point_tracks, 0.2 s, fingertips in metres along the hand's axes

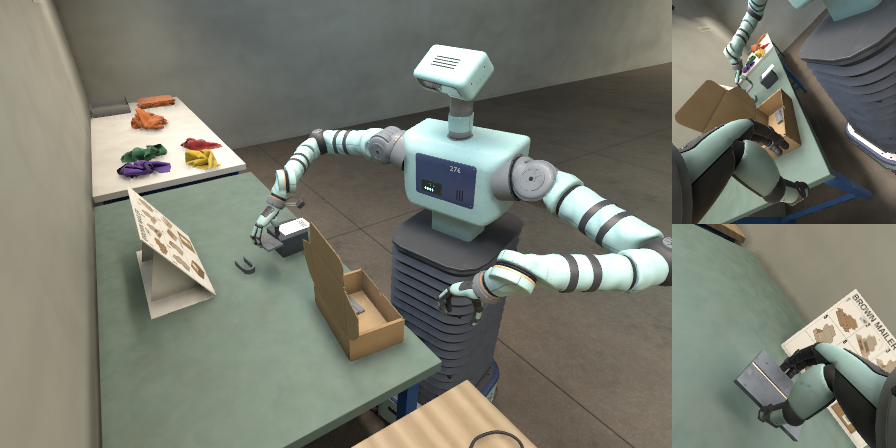R -221 54 1282, 3 87 50, -77 34 -54, 50, tips 13 9 105, 18 71 106, 3 72 105. L 280 206 881, 4 86 50, 71 33 -63, 49, tips 13 -9 104, 17 -70 105, 3 -70 105. Base. Camera 1576, -4 -87 -50
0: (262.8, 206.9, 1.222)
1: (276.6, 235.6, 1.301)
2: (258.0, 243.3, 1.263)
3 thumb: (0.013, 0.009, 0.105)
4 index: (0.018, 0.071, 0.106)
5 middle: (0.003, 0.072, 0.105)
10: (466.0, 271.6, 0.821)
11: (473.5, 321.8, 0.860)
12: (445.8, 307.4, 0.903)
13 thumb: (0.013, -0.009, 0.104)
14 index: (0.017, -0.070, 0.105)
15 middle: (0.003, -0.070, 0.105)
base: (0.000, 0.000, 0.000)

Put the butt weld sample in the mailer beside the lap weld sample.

0: (274.1, 205.9, 1.213)
1: (284.6, 235.1, 1.291)
2: (271.9, 242.3, 1.256)
3 thumb: (0.015, 0.038, 0.098)
4 index: (0.018, 0.052, 0.103)
5 middle: (0.003, 0.062, 0.104)
15 middle: (0.003, -0.071, 0.105)
